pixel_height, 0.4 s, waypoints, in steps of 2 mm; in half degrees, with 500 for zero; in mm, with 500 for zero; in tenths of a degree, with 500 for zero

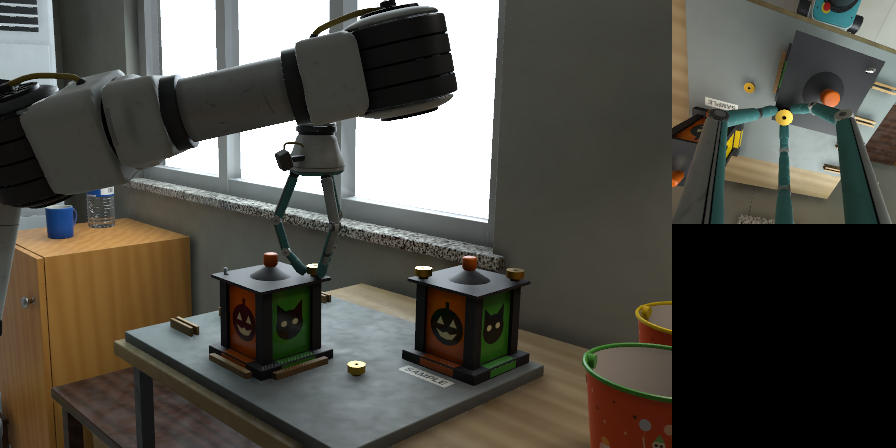R -29 260 1048, 0 100 0, -47 0 88, 24, tips 0 -18 198, 17 8 199, -16 9 199. Base. Camera 1224, 0 18 98, 100 -1 0

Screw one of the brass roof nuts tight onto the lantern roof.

R315267482500387500504t500499500i501501500m499502500 B500501500
